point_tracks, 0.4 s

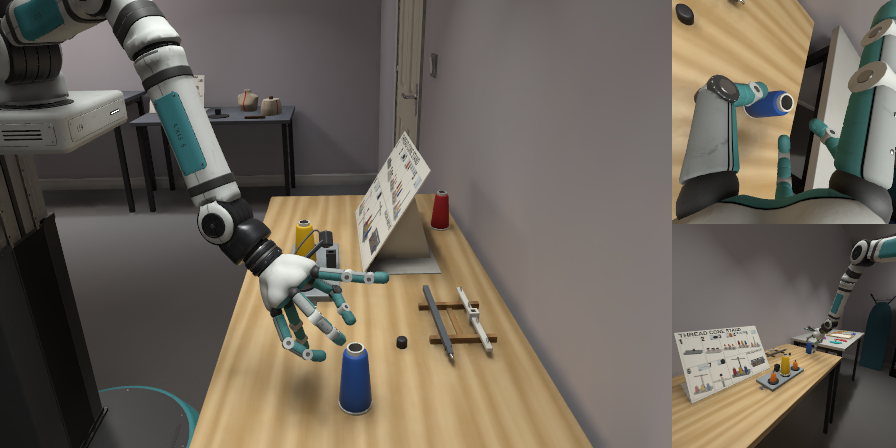R 1 171 778, 71 71 -5, -41 36 -84, 70, tips 0 -43 147, 111 -36 131, 25 35 147, -25 35 147, -111 -36 131. Base. Camera 589, -2 -92 -39
0: (282.4, 277.1, 0.784)
1: (347.0, 316.6, 0.816)
2: (323.5, 347.5, 0.740)
3: (0.000, -0.043, 0.147)
4: (0.111, -0.036, 0.131)
5: (0.025, 0.035, 0.147)
6: (-0.025, 0.035, 0.147)
7: (-0.111, -0.036, 0.131)
base: (0.000, 0.000, 0.000)

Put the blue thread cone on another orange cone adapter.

0: (286.2, 283.4, 0.786)
1: (349.5, 323.9, 0.814)
2: (328.6, 352.4, 0.746)
3: (0.000, -0.038, 0.147)
4: (0.114, -0.037, 0.128)
5: (0.022, 0.031, 0.147)
6: (-0.021, 0.030, 0.147)
7: (-0.113, -0.037, 0.129)
